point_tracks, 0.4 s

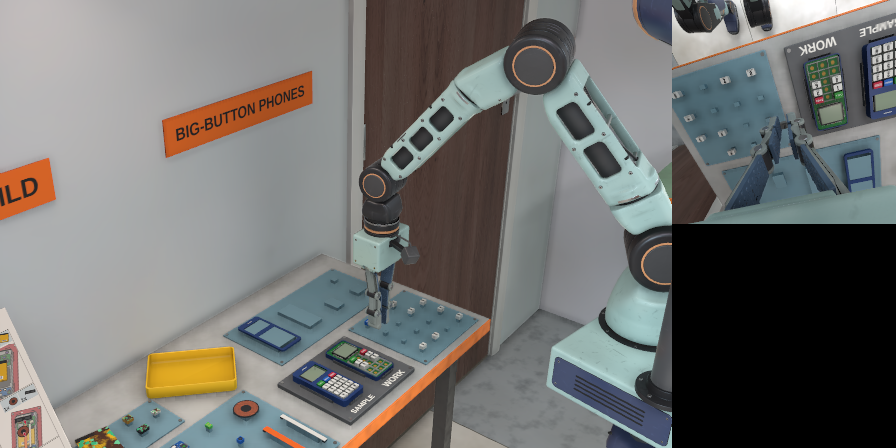R 81 173 1531, 0 89 45, -63 35 -70, 12. Base. Camera 898, 0 -90 -44
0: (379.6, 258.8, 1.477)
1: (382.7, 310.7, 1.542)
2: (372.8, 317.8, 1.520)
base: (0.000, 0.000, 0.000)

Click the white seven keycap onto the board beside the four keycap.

0: (374.3, 284.2, 1.401)
1: (375.8, 339.5, 1.461)
2: (369.1, 344.4, 1.447)
